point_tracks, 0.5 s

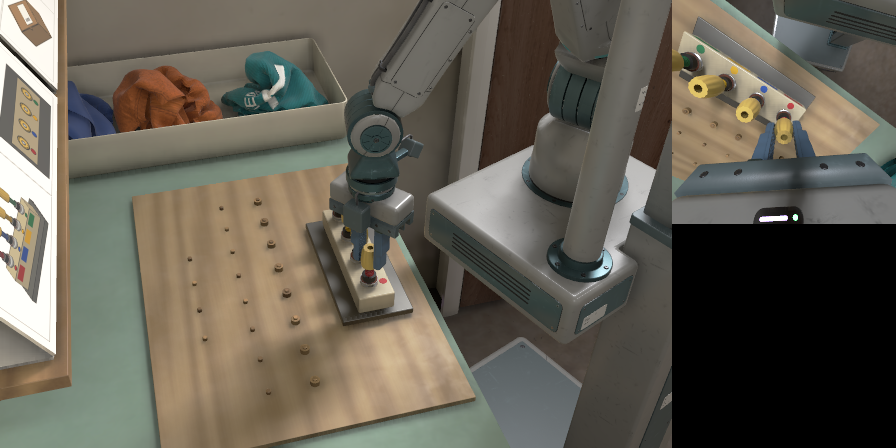R 49 45 1149, 1 78 63, 80 37 -47, 24. Base. Camera 867, 0 -78 -63
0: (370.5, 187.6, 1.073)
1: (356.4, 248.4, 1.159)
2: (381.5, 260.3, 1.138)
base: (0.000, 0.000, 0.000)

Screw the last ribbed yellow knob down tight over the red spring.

0: (370.1, 187.6, 1.075)
1: (356.8, 243.3, 1.170)
2: (380.5, 265.6, 1.131)
base: (0.000, 0.000, -0.001)
